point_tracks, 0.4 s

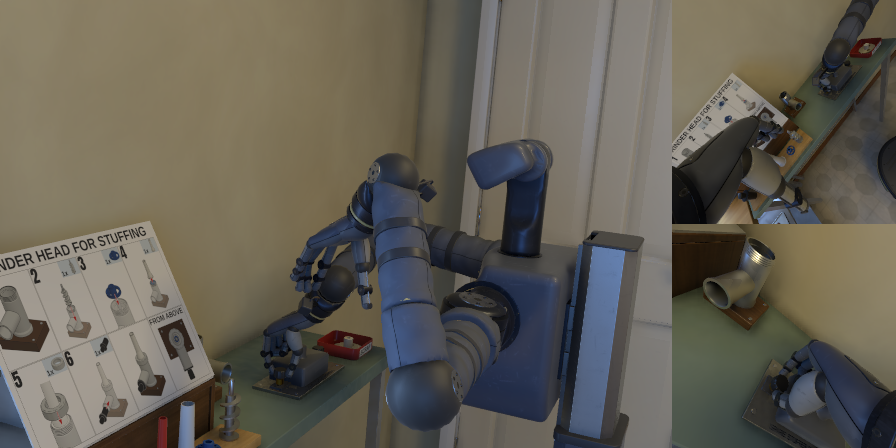R -113 297 1729, -6 98 18, -92 -13 38, 10, tips 14 29 124, 17 64 125, 6 43 68, -10 40 61, -21 40 55. L 5 106 1321, -7 98 19, 71 18 -68, 96, tips 15 12 123, 21 -106 124, 4 -106 125, -13 -107 122, -28 -104 102. Base. Camera 669, 7 -98 -19
0: (282.5, 312.1, 1.707)
1: (286.0, 370.3, 1.723)
2: (272.9, 367.5, 1.734)
3: (0.014, 0.029, 0.124)
4: (0.017, 0.064, 0.125)
5: (0.006, 0.043, 0.068)
6: (-0.010, 0.040, 0.061)
7: (-0.021, 0.040, 0.055)
10: (343.3, 215.7, 1.298)
11: (365.3, 300.4, 1.281)
12: (312.2, 282.9, 1.360)
13: (0.015, 0.012, 0.123)
14: (0.021, -0.106, 0.124)
15: (0.004, -0.106, 0.125)
16: (-0.013, -0.107, 0.122)
17: (-0.028, -0.104, 0.102)
base: (0.000, 0.000, 0.000)

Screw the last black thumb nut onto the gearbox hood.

0: (282.2, 312.1, 1.706)
1: (280.5, 370.5, 1.719)
2: (277.9, 367.0, 1.737)
3: (0.017, 0.047, 0.119)
4: (0.018, 0.049, 0.120)
5: (0.006, 0.044, 0.064)
6: (-0.010, 0.041, 0.058)
7: (-0.021, 0.041, 0.052)
10: (342.9, 215.7, 1.298)
11: (364.9, 300.5, 1.281)
12: (311.9, 282.9, 1.360)
